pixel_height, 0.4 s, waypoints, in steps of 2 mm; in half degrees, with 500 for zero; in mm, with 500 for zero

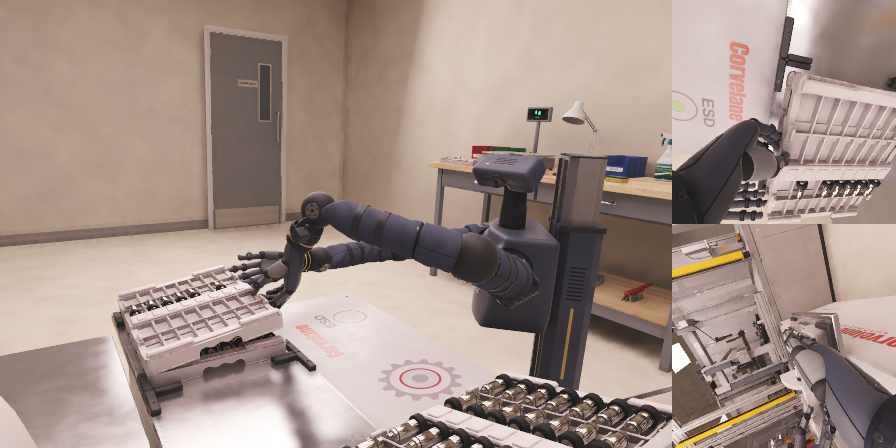R -182 310 1112, -29 -62 -73, -79 59 -17, 29, tips 56 104 74, 27 141 100, 4 153 102, -18 145 97, -40 123 85. L -164 345 931, -90 41 14, -41 -91 2, 11, tips 18 -56 120, 21 -82 125, 4 -82 125, -12 -78 122, -28 -80 109. Camera 1158, 1 21 98, 100 -4 0

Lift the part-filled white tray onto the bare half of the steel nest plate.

R256248424501500499499t500501500i500502497m500500500r500500500l500500500 L252287407500500500523t498522503i500490500m500490500r500490500l500492500
